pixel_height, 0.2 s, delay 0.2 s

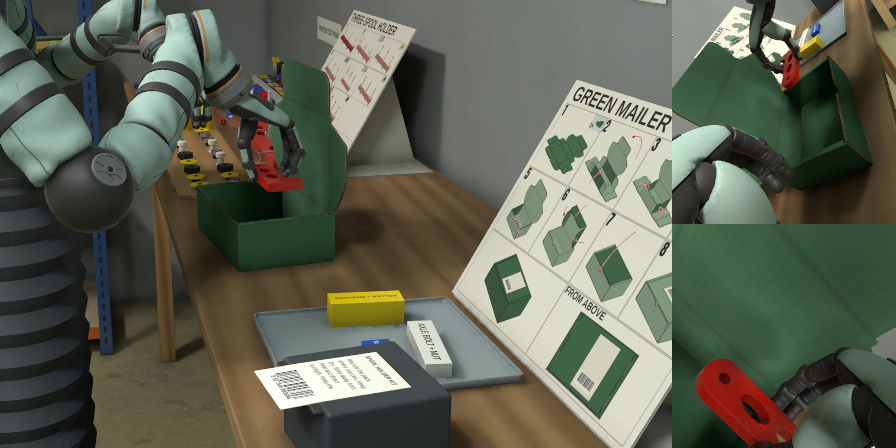R -89 321 1311, 0 100 0, 95 0 33, 26, tips 13 20 104, 18 59 105, 4 59 105. L -232 298 1552, 10 99 -3, -77 10 63, 40, tips 13 -13 104, 18 -65 105, 4 -66 106. Base. Camera 446, 0 29 96, 100 0 0

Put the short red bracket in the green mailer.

R258167108500495500485t502521493i499485496m500493498 L186120148t500500500i499500500m500500500 B500500500
